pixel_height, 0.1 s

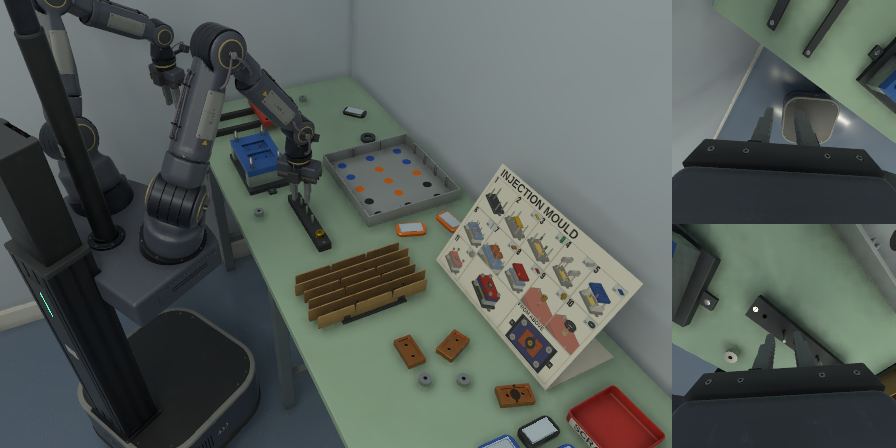R -99 997 1211, 0 100 0, 94 0 -35, 26. L -507 902 1556, 0 100 -1, 80 -1 -60, 30. Base. Camera 1058, 0 67 74, 100 0 0

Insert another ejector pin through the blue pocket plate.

R300196060500500500500 L173102156 B500500500
